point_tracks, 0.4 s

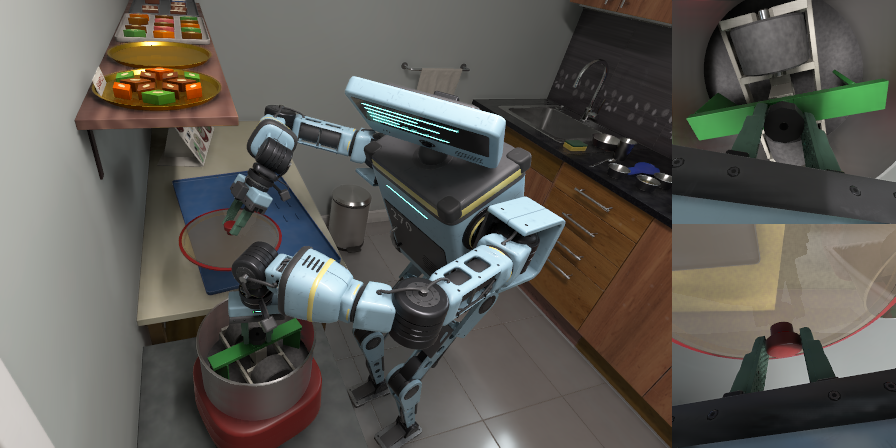R -264 5 1025, -54 82 17, 60 52 -61, 34. L -173 247 890, -10 81 58, -98 3 -21, 37. Base. Camera 870, 10 -81 -58
0: (254.7, 185.1, 1.005)
1: (225.8, 219.4, 1.041)
2: (235.3, 230.6, 1.008)
10: (255.8, 296.9, 0.821)
11: (243.1, 336.5, 0.884)
12: (269.5, 334.2, 0.896)
base: (0.000, 0.000, 0.000)

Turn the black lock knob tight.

0: (254.9, 184.8, 1.005)
1: (226.7, 219.9, 1.039)
2: (234.6, 229.3, 1.011)
10: (256.3, 296.2, 0.822)
11: (253.8, 331.8, 0.897)
12: (260.3, 337.3, 0.887)
